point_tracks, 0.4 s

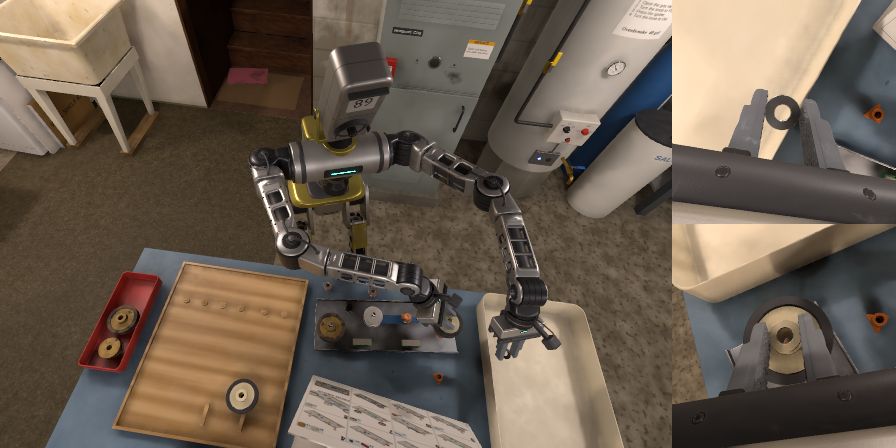R 302 253 915, 63 59 50, -31 78 -54, 25. L 436 330 881, 3 85 52, -98 12 -15, 29. Base. Camera 1014, 5 -55 -83
0: (426.5, 296.5, 0.854)
1: (450.0, 310.7, 0.927)
2: (447.7, 326.6, 0.902)
10: (517.7, 319.0, 0.818)
11: (497.1, 353.8, 0.878)
12: (514.5, 350.5, 0.885)
base: (0.000, 0.000, 0.000)

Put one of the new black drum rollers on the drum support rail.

0: (425.2, 302.8, 0.883)
1: (448.1, 317.9, 0.953)
2: (446.3, 330.1, 0.933)
10: (517.5, 318.9, 0.818)
11: (499.0, 353.4, 0.878)
12: (512.3, 350.9, 0.884)
